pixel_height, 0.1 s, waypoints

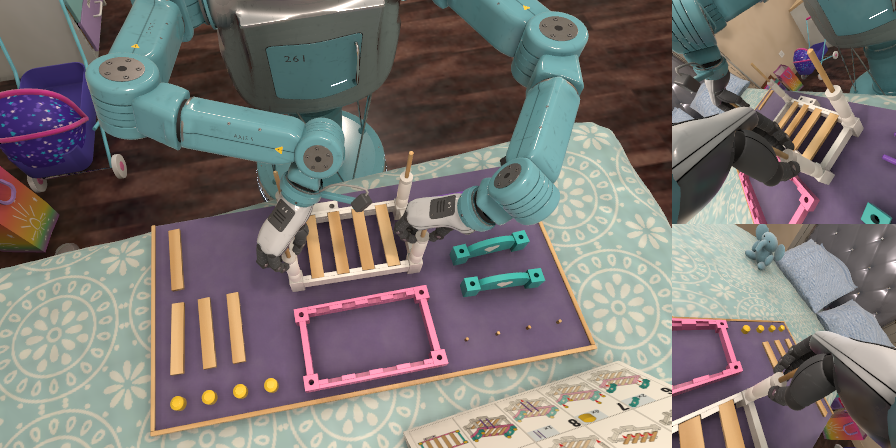R -105 711 296, 1 100 0, -74 1 -68, 17, tips 15 30 124, 24 63 126, 6 63 126. L 127 711 332, 0 100 -1, 99 0 -16, 17, tips 16 -31 124, 24 -62 125, 7 -64 125. Base. Camera 876, -3 89 45, 100 3 0

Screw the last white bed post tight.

R288255165499546500486t502508498i499496499m500496498 L422234164501544500486t499492498i499505499m500505498 B500501500
